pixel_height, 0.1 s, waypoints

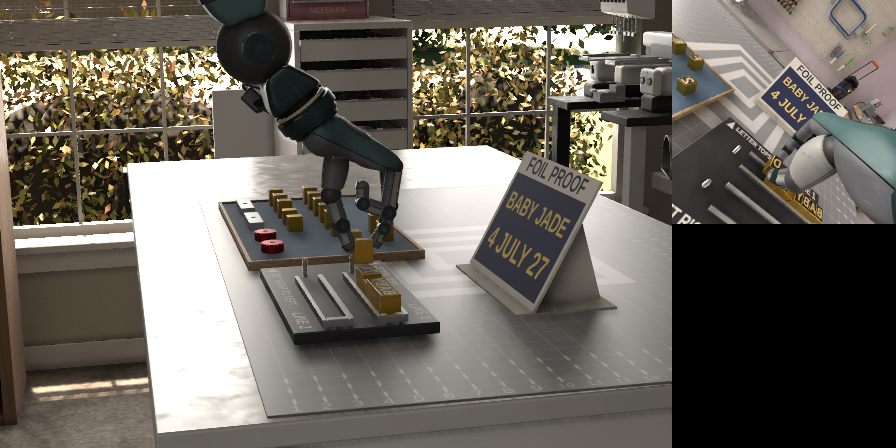R 25 275 1171, 0 100 0, 98 0 20, 7, tips 15 30 124, 16 60 125, 7 45 63. Base. Camera 348, 0 22 98, 100 2 0

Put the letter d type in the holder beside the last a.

R364254053500500500493t501512496i502489496m500500500 B500500500
